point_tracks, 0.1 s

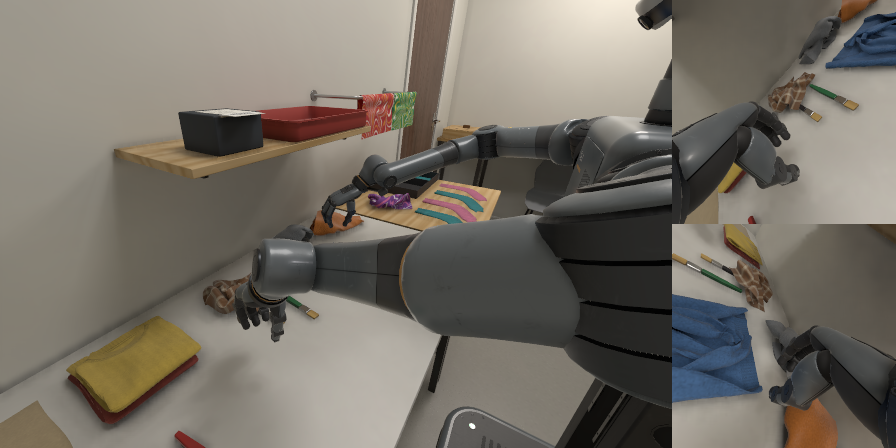R 7 -5 1013, -15 85 51, -96 1 -30, 34, tips 17 22 124, 26 72 124, 6 72 125, -15 72 121. L -129 192 569, -2 90 43, 63 34 -69, 40, tips 17 -19 123, 26 -75 125, 6 -75 124, -15 -75 121. Base. Camera 1317, 2 -90 -43
0: (342.7, 189.3, 0.952)
1: (344.6, 221.4, 1.021)
2: (329.3, 221.5, 1.005)
3: (0.017, 0.022, 0.124)
4: (0.026, 0.072, 0.124)
5: (0.006, 0.072, 0.125)
6: (-0.015, 0.072, 0.121)
10: (261.4, 271.3, 0.518)
11: (274.8, 333.4, 0.548)
12: (259.8, 315.3, 0.590)
13: (0.017, -0.019, 0.123)
14: (0.026, -0.075, 0.125)
15: (0.006, -0.075, 0.124)
16: (-0.015, -0.075, 0.121)
base: (0.000, 0.000, 0.000)

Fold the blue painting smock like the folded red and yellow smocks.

0: (342.2, 189.9, 0.956)
1: (343.5, 221.9, 1.024)
2: (330.9, 222.7, 1.008)
3: (0.017, 0.026, 0.123)
4: (0.026, 0.070, 0.124)
6: (-0.015, 0.071, 0.121)
10: (261.5, 267.1, 0.550)
11: (271.6, 325.7, 0.581)
12: (262.3, 309.5, 0.622)
13: (0.017, -0.027, 0.122)
14: (0.026, -0.070, 0.124)
15: (0.006, -0.073, 0.124)
16: (-0.015, -0.074, 0.121)
